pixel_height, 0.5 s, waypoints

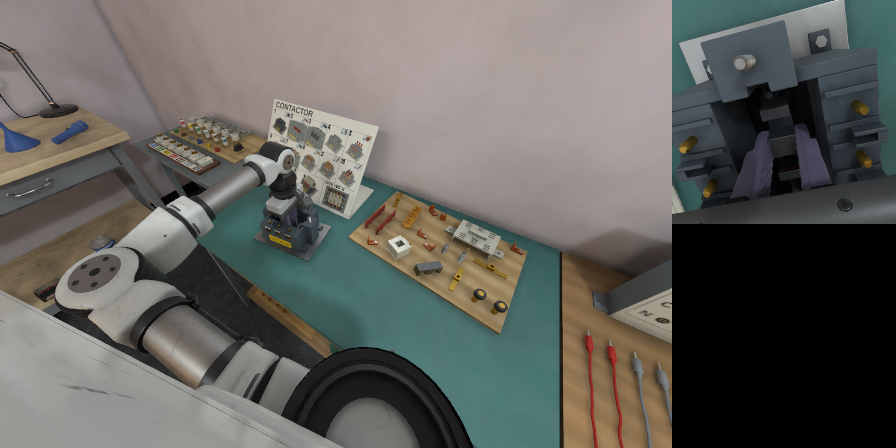R -138 502 471, 0 100 0, -43 0 -90, 22. Base. Head 20 47. Camera 551, 0 73 68, 100 0 0

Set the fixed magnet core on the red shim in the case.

R290223045500500500515 B500500500
